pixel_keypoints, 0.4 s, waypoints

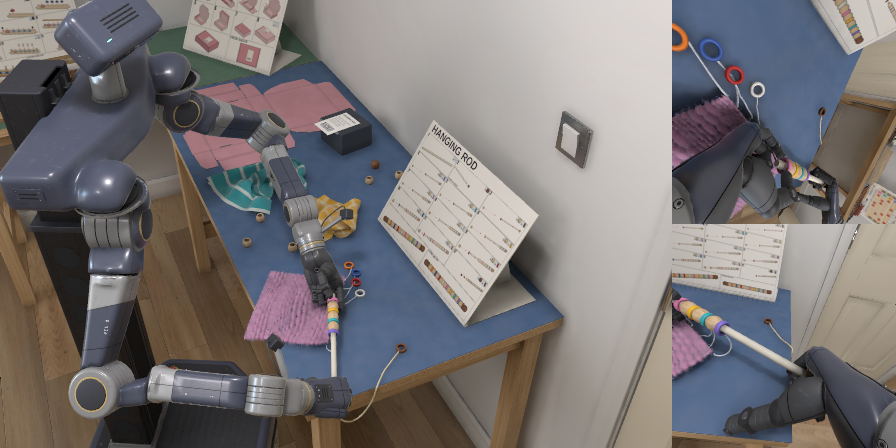R -11 350 1433, 1 42 91, 98 -17 7, 36, tips 60 -13 115, 21 42 62, 5 33 87, -10 37 59, -15 24 69. L -8 174 1544, 6 63 -77, -41 -69 -60, 9, tips 18 -29 107, 18 -63 108, 7 -44 64, -10 -42 57, -21 -41 52. Base. Camera 1953, -2 -78 -63

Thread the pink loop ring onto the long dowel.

R492738500481760500506753500t500500501i500500500m500500501r499503498l502500499 L492562500492609498499626502t499507500i499492500m500501509r500501506l500501504 B500500500
